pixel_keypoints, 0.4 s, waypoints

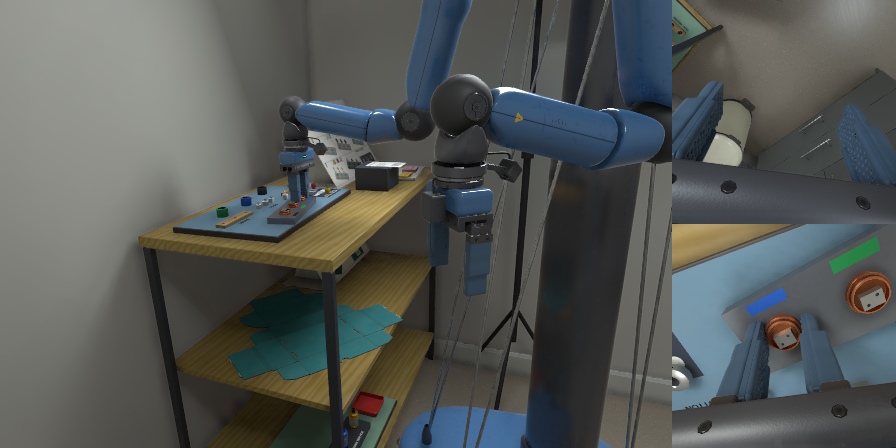R -99 -79 1245, 5 95 30, -50 28 -82, 29. L 167 65 637, 5 95 30, 24 28 -93, 94. Base. Camera 1200, -5 -95 -30

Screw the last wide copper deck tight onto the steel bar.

R460390500470452504457460496 L620442500 B500500500
